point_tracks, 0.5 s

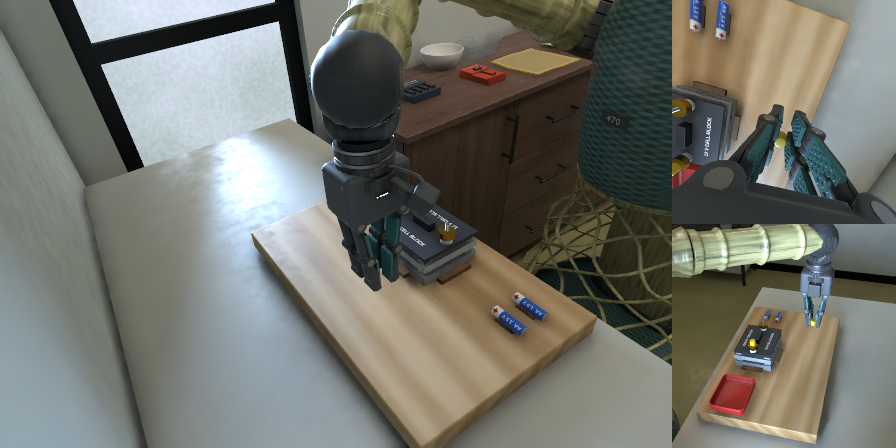R 47 51 535, 12 79 60, -85 39 -35, 14. Camera 504, -11 -80 -60
0: (365.8, 181.4, 0.464)
1: (383.9, 258.0, 0.541)
2: (361.9, 269.4, 0.529)

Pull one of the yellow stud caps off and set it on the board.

0: (364.0, 244.2, 0.509)
1: (376.2, 309.3, 0.584)
2: (363.8, 316.2, 0.576)
